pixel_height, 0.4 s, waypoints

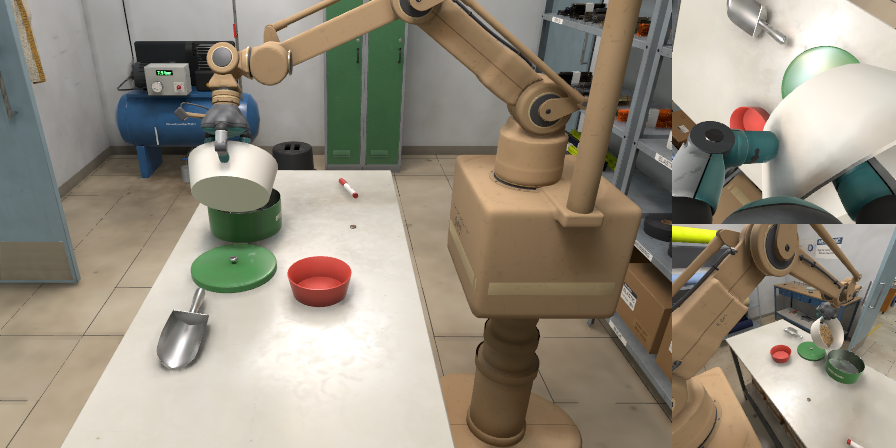R -243 399 1113, 0 88 -48, -1 48 88, 1, tips 0 -16 107, 8 4 109, -7 4 109. Camera 663, 0 45 89, 100 0 0

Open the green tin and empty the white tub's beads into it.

R225159264501500500499t500508493i486492482m514492482
